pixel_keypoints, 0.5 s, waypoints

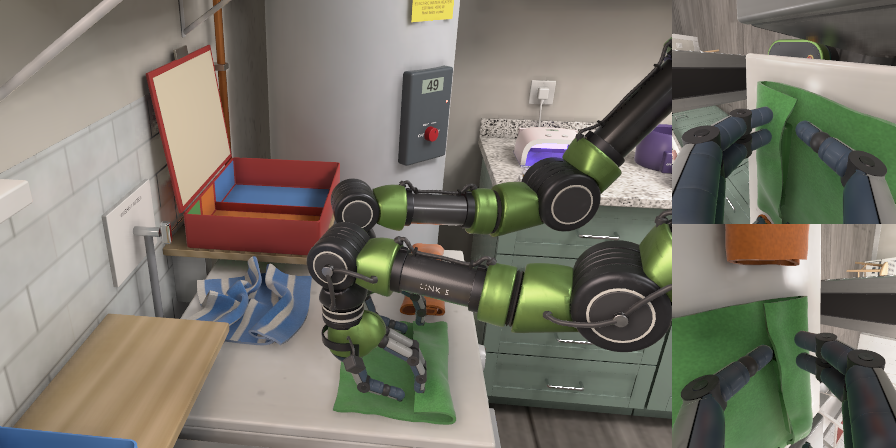R 128 169 1031, 67 70 23, 73 -57 -37, 21, tips 0 -20 145, 12 18 146, -12 18 146. L 105 241 876, 67 70 23, -73 58 37, 21, tips 0 20 146, 12 -19 146, -12 -19 146. Base. Camera 628, 1 -91 -42

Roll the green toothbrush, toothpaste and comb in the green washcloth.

R529542483545632494568621496t500498500i500501500m500501500 L517626480537726493565714496t500501500i500498500m500498500 B500500500
